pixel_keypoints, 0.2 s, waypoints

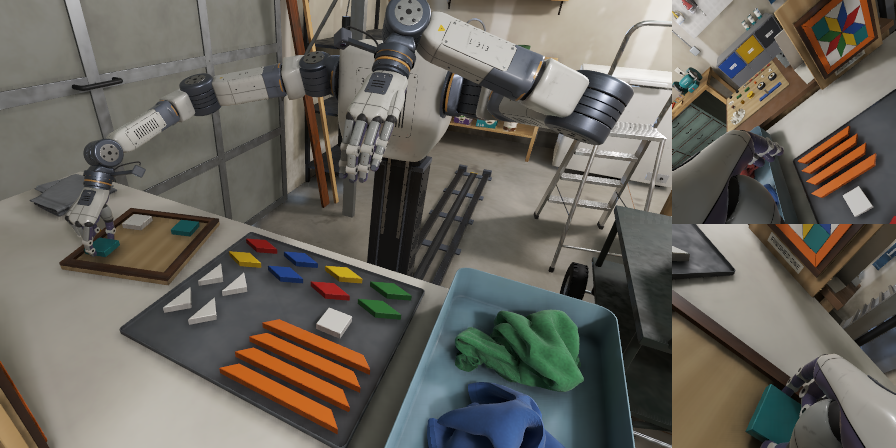R -578 50 986, -3 86 52, -18 50 -85, 32, tips 15 15 125, 15 79 125, 6 45 62, -10 42 56, -22 42 51. L 43 -106 660, -3 86 52, 45 -45 77, 96, tips 15 12 123, 21 -106 124, 4 -106 125, -13 -107 122, -28 -104 102. Base. Camera 608, 3 -86 -52

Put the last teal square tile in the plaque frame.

R254468504273526497262538511t501514498i501486498m500500500r500499500l500500500 L530291500 B500500500
